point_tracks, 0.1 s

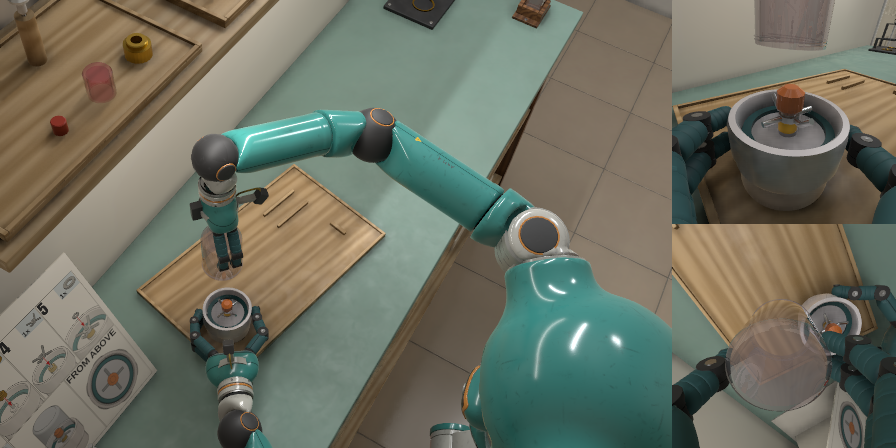R -201 37 1356, -8 59 81, 38 77 -52, 65, tips 0 -45 146, 12 37 147, -12 36 147. L -200 170 1411, -19 -71 67, 98 -10 17, 84, tips 0 54 145, 12 -47 147, -12 -48 147. Base. Camera 1321, 9 -57 -82
0: (217.4, 202.7, 1.260)
1: (213.0, 225.8, 1.378)
2: (227.7, 263.4, 1.334)
3: (0.000, -0.045, 0.146)
4: (0.012, 0.037, 0.147)
5: (-0.012, 0.036, 0.147)
10: (231.9, 371.6, 1.330)
11: (253.8, 312.7, 1.420)
12: (196.5, 319.7, 1.402)
13: (0.000, 0.054, 0.145)
14: (0.012, -0.047, 0.147)
15: (-0.012, -0.048, 0.147)
base: (0.000, 0.000, 0.000)

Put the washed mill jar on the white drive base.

0: (218.1, 206.6, 1.252)
1: (209.4, 235.5, 1.362)
2: (233.1, 261.6, 1.334)
3: (0.000, -0.031, 0.144)
4: (0.012, 0.025, 0.146)
5: (-0.012, 0.023, 0.145)
10: (231.9, 371.7, 1.330)
11: (249.9, 313.2, 1.419)
12: (200.5, 319.3, 1.404)
13: (0.000, 0.025, 0.143)
14: (0.012, -0.027, 0.145)
15: (-0.012, -0.025, 0.144)
